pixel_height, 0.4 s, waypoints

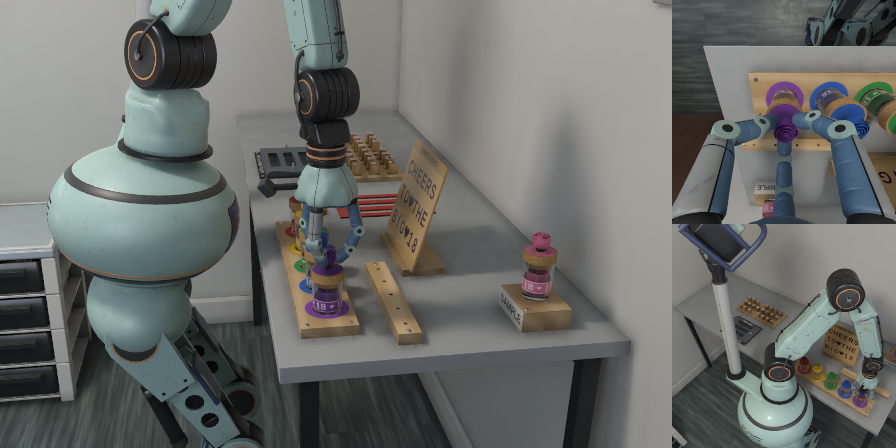R -11 482 1089, 0 100 0, 35 0 93, 20, tips 0 -16 146, 16 10 146, -16 10 146. Base. Camera 594, 0 37 93, 100 -1 0

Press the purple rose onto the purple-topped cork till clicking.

R325259103500500500485t500524485i470482478m530482478 B500500500
